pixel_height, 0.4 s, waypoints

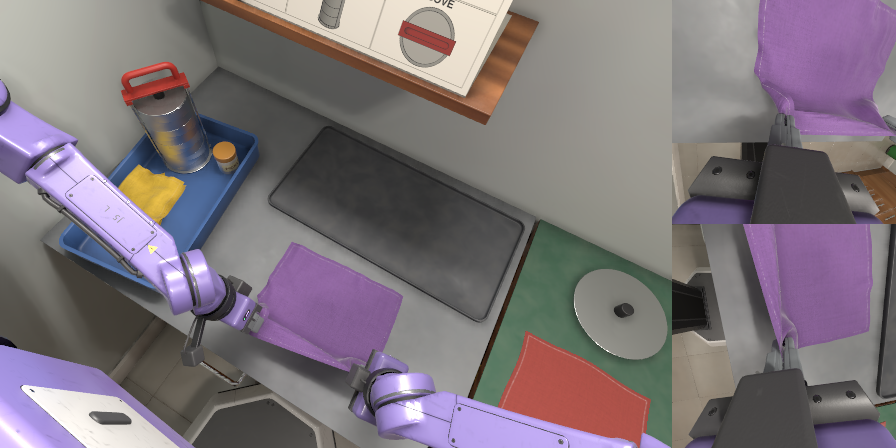R 73 728 74, -17 95 27, 42 -18 89, 6. L -122 730 164, 31 95 -5, 85 -30 -43, 2. Base. Camera 798, 4 89 45, 100 -4 0

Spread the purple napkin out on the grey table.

R353389033500500501498 L247336030500500501498 B500500500
